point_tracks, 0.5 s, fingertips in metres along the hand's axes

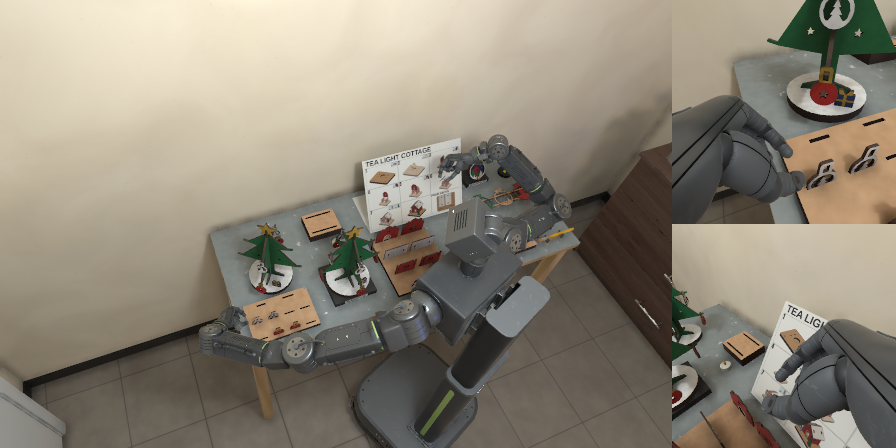R 376 -163 1754, -47 82 32, -74 -56 37, 8, tips 12 25 105, 13 54 106, 5 37 62, -8 34 55, -18 33 50. L -304 315 1681, 53 30 79, 37 76 -53, 7, tips 12 -25 104, 13 -53 105, 6 -36 62, -9 -34 56, -18 -33 50. Base. Camera 2436, 5 -59 -80
0: (462.6, 145.9, 1.716)
1: (446.8, 178.2, 1.748)
2: (440.2, 173.9, 1.759)
3 thumb: (0.012, 0.025, 0.105)
4 index: (0.013, 0.054, 0.106)
5 middle: (0.005, 0.037, 0.062)
6 ring: (-0.008, 0.034, 0.055)
7 little: (-0.018, 0.033, 0.050)
10: (217.9, 311.8, 1.586)
11: (244.7, 321.1, 1.674)
12: (242.4, 314.1, 1.688)
13 thumb: (0.012, -0.025, 0.104)
14 index: (0.013, -0.053, 0.105)
15 middle: (0.006, -0.036, 0.062)
16 ring: (-0.009, -0.034, 0.056)
17 little: (-0.018, -0.033, 0.050)
base: (0.000, 0.000, 0.000)

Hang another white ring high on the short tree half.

0: (462.5, 145.9, 1.716)
1: (446.8, 178.2, 1.749)
2: (440.1, 173.9, 1.759)
4 index: (0.013, 0.055, 0.106)
5 middle: (0.006, 0.037, 0.062)
10: (224.0, 314.4, 1.613)
11: (249.8, 323.5, 1.701)
12: (247.5, 316.4, 1.716)
13 thumb: (0.012, -0.024, 0.104)
